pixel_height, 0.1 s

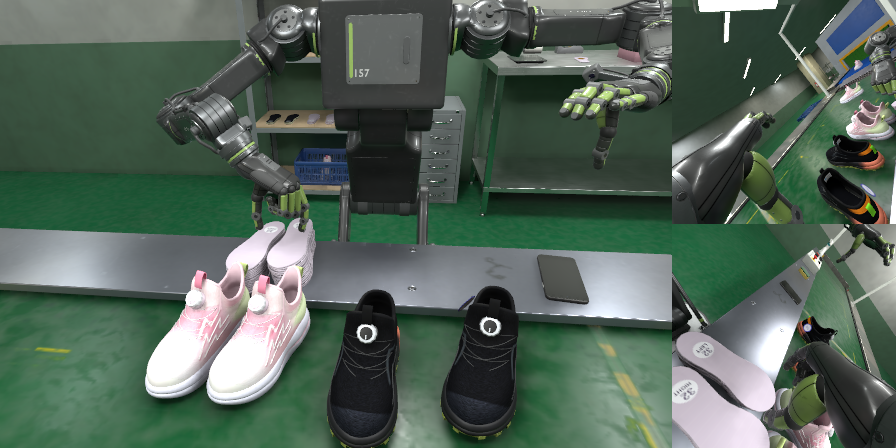R -114 385 742, -3 99 -11, 99 1 -14, 45, tips 16 5 125, 15 86 125, 6 44 74, -10 40 65, -22 40 59. L 354 218 636, -50 77 -39, 62 63 46, 96, tips 15 36 106, 21 -130 107, 4 -130 108, -13 -131 104, -31 -124 84. Camera 513, -1 46 89, 100 3 0

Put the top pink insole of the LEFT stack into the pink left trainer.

R287217123501501499499t500500500i500500500m500500500r500500500l500500500 L580147295500500500500t500500500i500500500m500500500r500500500l500499499
